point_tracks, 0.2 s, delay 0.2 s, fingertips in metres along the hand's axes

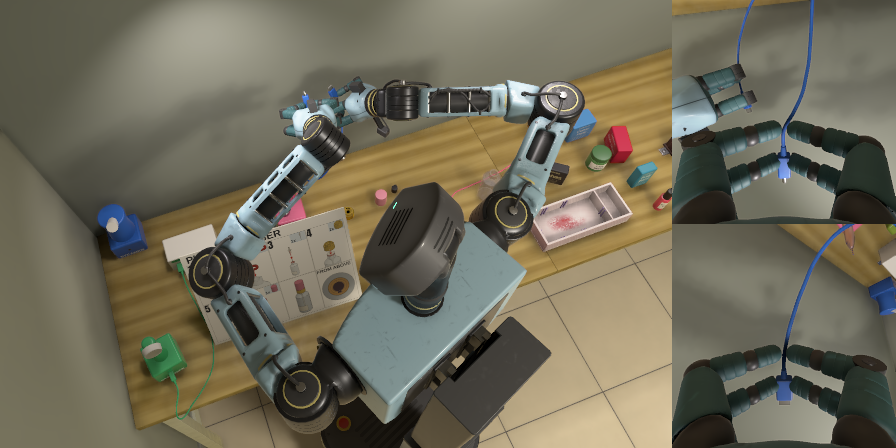R 0 -282 1377, -62 -16 77, -62 71 -35, 3, tips 19 -10 109, 19 10 109, -19 13 111, -19 -13 111. L -59 -237 1248, -18 -42 89, -97 23 -9, 4, tips 19 10 109, 19 -10 109, -19 -11 110, -19 11 110. Base. Camera 1472, -3 -46 -89
0: (369.0, 102.0, 1.285)
1: (338.0, 98.9, 1.381)
2: (331.9, 105.3, 1.373)
3 thumb: (0.019, -0.010, 0.109)
4 index: (0.019, 0.010, 0.109)
5 middle: (-0.019, 0.013, 0.111)
6 ring: (-0.019, -0.013, 0.111)
10: (315.9, 126.2, 1.142)
11: (301.7, 111.9, 1.247)
12: (312.6, 109.4, 1.249)
13 thumb: (0.019, 0.010, 0.109)
14 index: (0.019, -0.010, 0.109)
15 middle: (-0.019, -0.011, 0.110)
16 ring: (-0.019, 0.011, 0.110)
base: (0.000, 0.000, 0.000)

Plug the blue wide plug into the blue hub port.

0: (369.3, 102.0, 1.284)
1: (338.3, 98.9, 1.381)
2: (332.1, 105.3, 1.373)
5 middle: (-0.019, -0.011, 0.085)
6 ring: (-0.019, 0.011, 0.085)
10: (316.2, 126.2, 1.141)
11: (302.0, 111.9, 1.247)
12: (312.8, 109.5, 1.249)
13 thumb: (0.019, 0.009, 0.109)
15 middle: (-0.019, 0.011, 0.085)
16 ring: (-0.019, -0.011, 0.085)
base: (0.011, 0.009, 0.054)
